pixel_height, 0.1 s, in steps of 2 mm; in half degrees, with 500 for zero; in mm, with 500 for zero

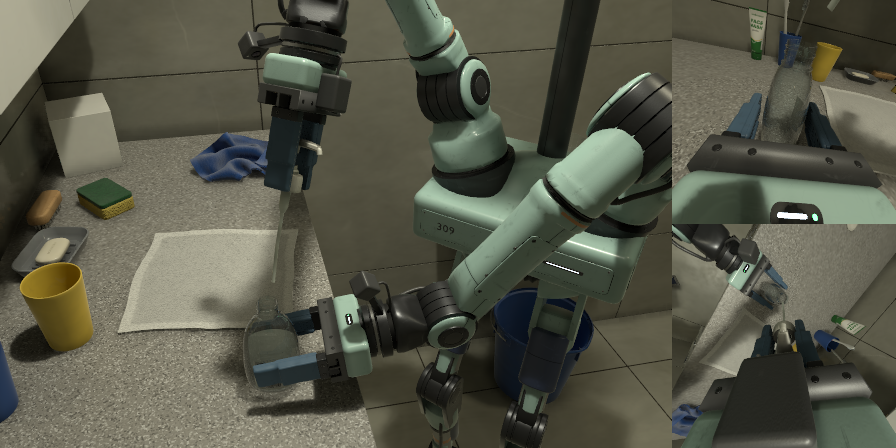R -54 297 545, -20 91 -36, -45 -41 -80, 31. L -90 507 490, -98 14 -14, -14 0 99, 61. Camera 1419, 0 55 84, 100 1 0

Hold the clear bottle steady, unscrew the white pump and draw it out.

R266187558494512496498 L263351456500500500516
